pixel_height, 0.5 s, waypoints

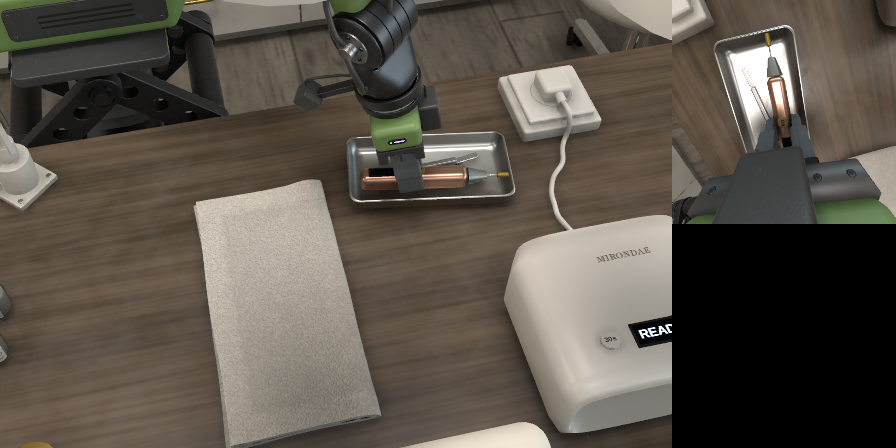R 73 748 626, 20 98 1, 3 0 -100, 22. Camera 782, -1 80 59, 100 1 0

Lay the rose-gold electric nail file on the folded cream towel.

R409155060500500500478
